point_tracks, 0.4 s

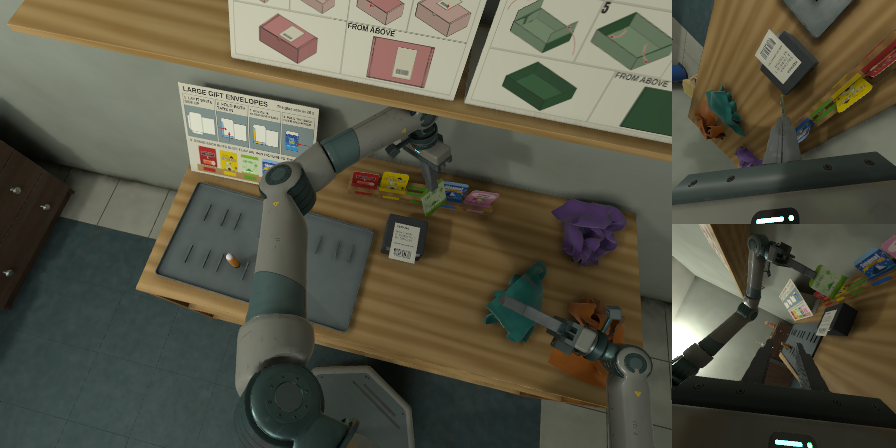R 397 180 866, -86 -44 27, 24 12 96, 40. L 263 -106 1019, 31 56 76, -55 -55 63, 0. Base. Camera 1131, 1 -36 -93
0: (558.6, 326.9, 0.833)
1: (508.6, 301.6, 0.837)
2: (503.4, 299.5, 0.895)
10: (425.5, 153.4, 0.927)
11: (428.4, 182.6, 1.026)
12: (433.6, 186.2, 1.013)
base: (0.000, 0.000, 0.000)

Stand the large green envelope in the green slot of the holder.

0: (558.7, 326.9, 0.833)
1: (508.7, 301.6, 0.837)
2: (503.5, 299.5, 0.895)
10: (434.7, 159.1, 0.943)
11: (427.2, 181.3, 1.055)
12: (428.4, 187.3, 1.046)
